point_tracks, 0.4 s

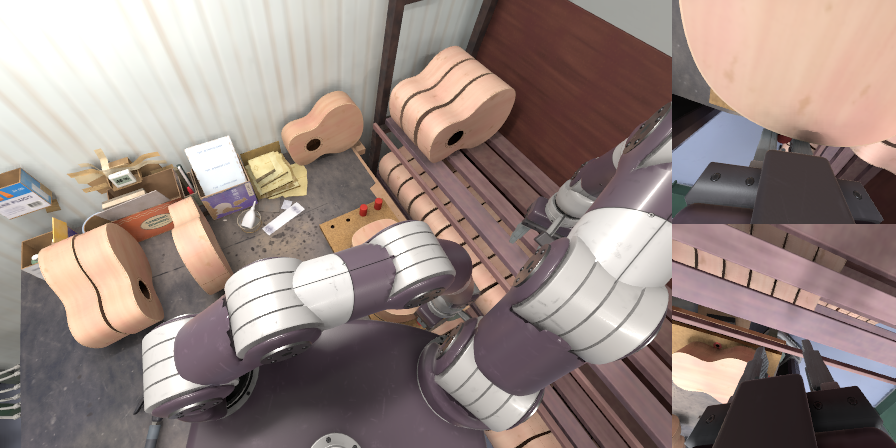R 440 43 717, 0 51 86, 83 48 -28, 50. L 229 237 789, -1 52 86, 80 -51 31, 20. Base. Camera 1657, 0 -52 -86
0: (559.9, 213.6, 0.614)
1: (512.2, 234.3, 0.727)
2: (542.7, 249.3, 0.707)
10: (440.3, 302.9, 0.686)
11: (431.9, 312.3, 0.795)
12: (420.5, 322.1, 0.782)
base: (0.000, 0.000, 0.000)

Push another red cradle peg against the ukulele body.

0: (560.0, 213.8, 0.613)
1: (512.2, 234.4, 0.726)
2: (542.8, 249.4, 0.707)
10: (438.4, 305.0, 0.698)
11: (427.5, 316.5, 0.803)
12: (422.0, 321.2, 0.797)
